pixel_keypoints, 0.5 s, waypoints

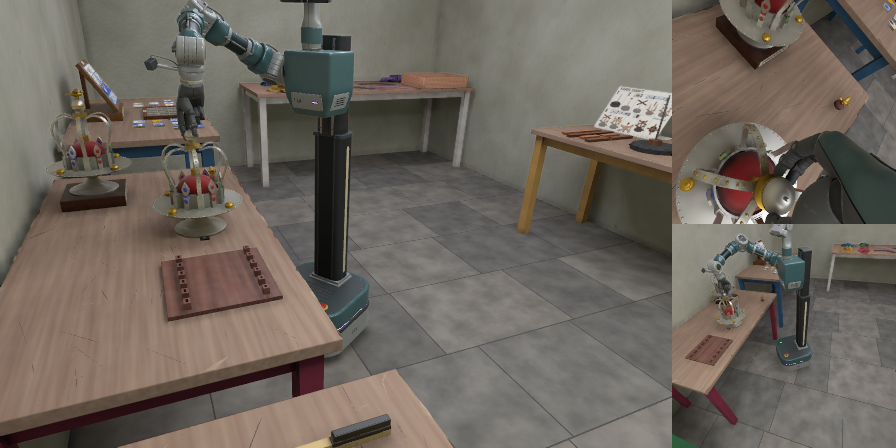R -410 -256 1270, 19 98 8, -51 3 86, 35, tips 12 22 124, 25 72 125, 6 72 126, -10 43 56, -22 42 51. Base. Camera 1308, 3 -92 -40

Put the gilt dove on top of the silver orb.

R345290493358350489352357497t502494500i499505500m500505500r500497510l501497508 B500500500
